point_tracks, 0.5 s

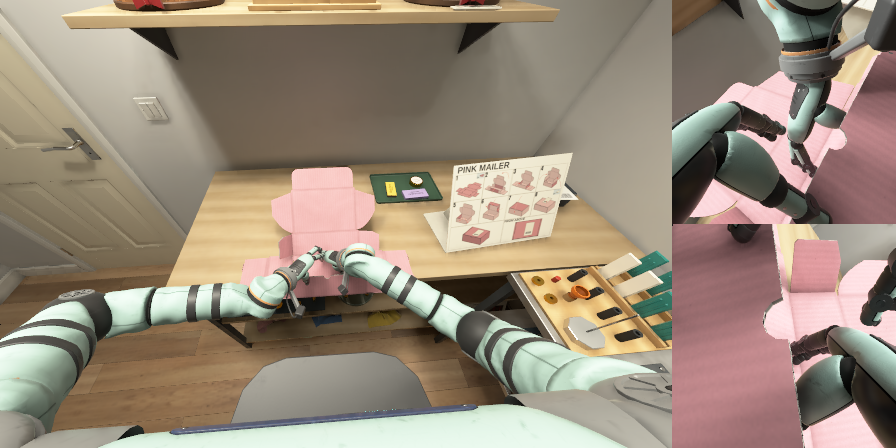R -7 144 749, 9 51 86, -78 -49 38, 81, tips 13 -11 103, 18 89 104, 4 91 105. L -65 129 665, 23 29 93, -45 88 -16, 81, tips 14 9 104, 18 -86 105, 4 -90 106. Base. Head -4 49. Camera 677, 0 -64 -76
0: (328.8, 251.6, 0.646)
1: (345.0, 274.7, 0.730)
2: (321.5, 257.6, 0.768)
3: (0.013, -0.011, 0.103)
4: (0.018, 0.089, 0.104)
5: (0.004, 0.091, 0.105)
10: (297.8, 261.5, 0.554)
11: (305.2, 282.2, 0.657)
12: (321.1, 251.4, 0.673)
13: (0.014, 0.009, 0.104)
14: (0.018, -0.086, 0.105)
15: (0.004, -0.090, 0.106)
base: (0.000, 0.000, 0.000)
head: (-0.062, 0.862)

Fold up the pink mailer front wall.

0: (329.4, 253.3, 0.653)
1: (344.4, 275.3, 0.738)
2: (322.8, 259.7, 0.773)
3: (0.016, -0.001, 0.106)
5: (0.005, 0.089, 0.106)
10: (296.8, 267.3, 0.540)
11: (305.6, 286.5, 0.645)
12: (324.0, 256.5, 0.656)
13: (0.008, 0.006, 0.104)
14: (0.018, -0.089, 0.104)
15: (0.004, -0.089, 0.106)
head: (-0.060, 0.862)
